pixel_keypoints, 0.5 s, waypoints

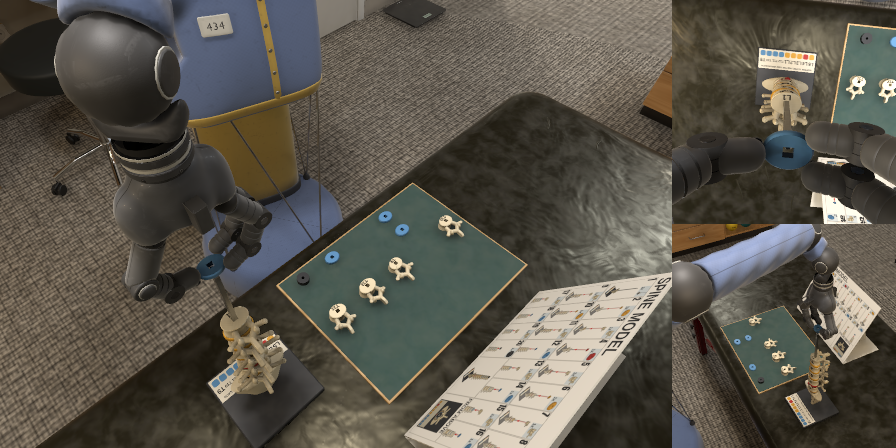R -145 52 530, 2 61 80, 72 -56 41, 25, tips 0 -24 158, 15 24 160, -15 23 159. Base. Camera 1551, -3 -61 -79

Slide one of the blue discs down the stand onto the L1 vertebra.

R347502597374608576394585562t500504499i500496498m500497499 B500500500
